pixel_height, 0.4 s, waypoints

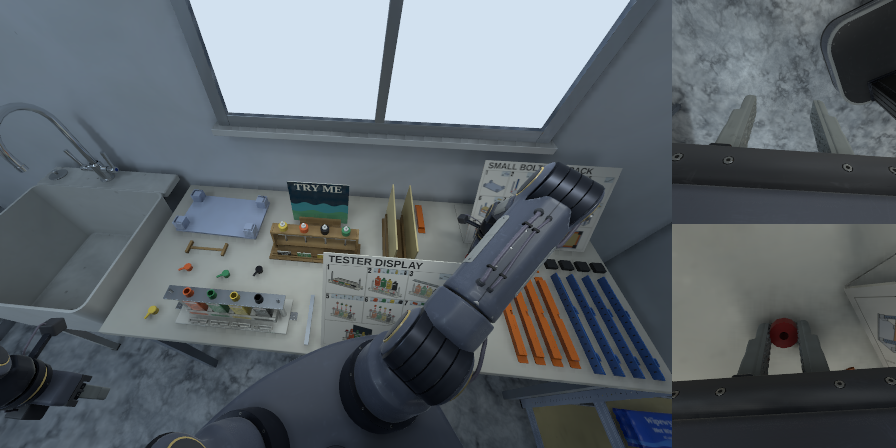R 471 783 463, 0 100 0, 58 0 82, 25. L -502 616 51, 0 100 0, 100 0 -9, 52. Base. Head -25 52. Camera 799, 0 79 61, 100 0 0

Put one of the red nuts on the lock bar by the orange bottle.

R454232127500483500491 B500500500 E501500
